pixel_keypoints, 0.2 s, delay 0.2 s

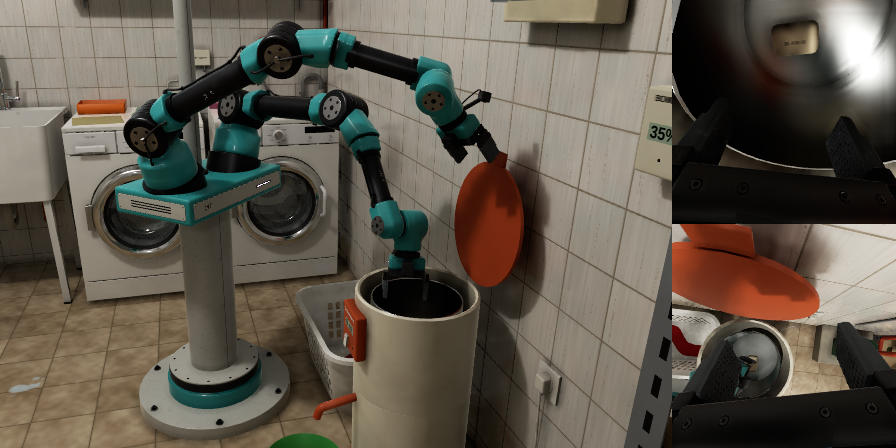R 335 -167 1379, 59 69 42, 51 8 -85, 94. L 186 190 1560, -5 99 9, 100 5 -2, 94. Camera 1302, 1 -94 -34

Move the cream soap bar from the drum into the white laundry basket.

R621312495636362498663370493 L568586523585649530546650510
